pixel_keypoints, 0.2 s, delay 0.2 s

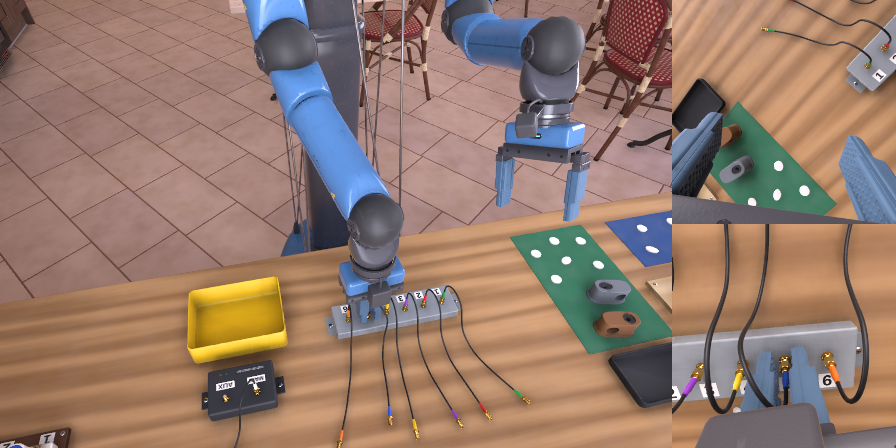R 57 153 764, 1 70 71, -95 22 -21, 14. L 305 -30 665, 6 94 35, -65 -23 72, 94. Camera 688, -1 -70 -71

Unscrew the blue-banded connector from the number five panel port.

R535564501539634487523622514
